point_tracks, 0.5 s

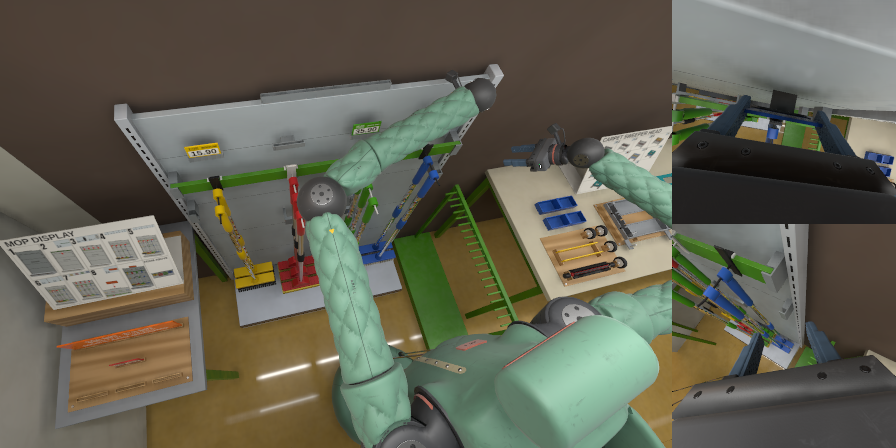R 599 -232 1141, -64 -12 76, 58 -72 38, 60. L 331 -347 1080, -19 -6 98, 97 -18 18, 89. Base. Camera 1355, 9 -41 -91
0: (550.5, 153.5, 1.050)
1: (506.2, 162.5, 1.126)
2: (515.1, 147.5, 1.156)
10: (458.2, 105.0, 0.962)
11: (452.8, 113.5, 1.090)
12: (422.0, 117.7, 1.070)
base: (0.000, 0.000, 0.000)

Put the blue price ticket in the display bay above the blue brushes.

0: (550.4, 153.5, 1.050)
1: (506.1, 162.5, 1.126)
2: (515.1, 147.5, 1.156)
10: (458.5, 105.1, 0.961)
11: (454.9, 113.4, 1.089)
12: (420.4, 118.1, 1.067)
